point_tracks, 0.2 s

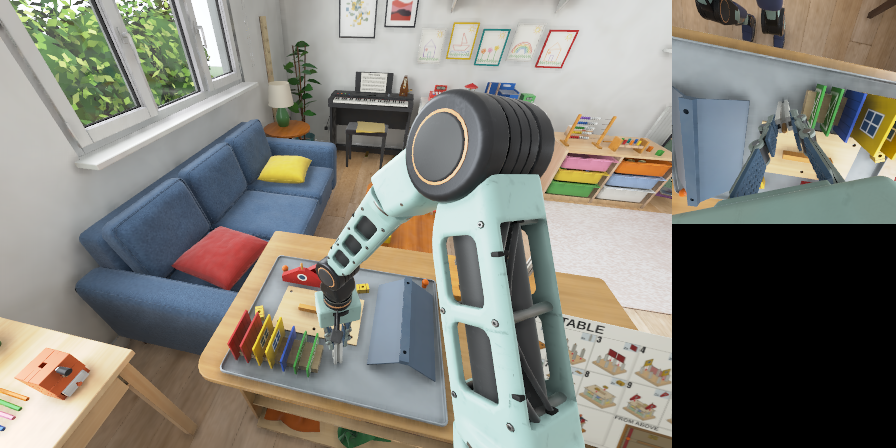R 4 307 709, 0 78 62, -97 14 -18, 23. Base. Camera 809, 0 -77 -63
0: (336.6, 313.1, 0.634)
1: (344.4, 337.4, 0.713)
2: (328.6, 341.1, 0.705)
base: (0.000, 0.000, 0.000)

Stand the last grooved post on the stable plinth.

0: (337.9, 306.8, 0.621)
1: (344.0, 332.6, 0.699)
2: (331.2, 335.5, 0.692)
